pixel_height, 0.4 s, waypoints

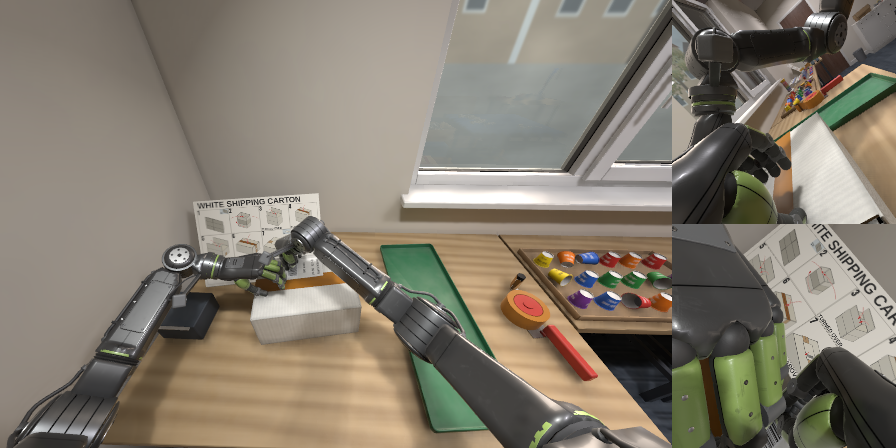R -142 516 459, -2 100 3, -64 -4 77, 0, tips 11 43 120, 22 46 124, 3 51 124, -13 51 122, -28 53 109. L -170 503 367, 50 86 6, -86 51 -11, 41, tips 15 -20 124, 21 -76 125, 4 -77 125, -12 -76 121, -27 -79 109. Base. Head -5 38. Camera 665, 0 61 79, 100 0 0

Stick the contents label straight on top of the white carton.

R302263143499500500500t499500501i501503501m499504503l500500500 L271290151499500500525t500525500i500500500m500500500r500500500l500500500 B500500500 E500500
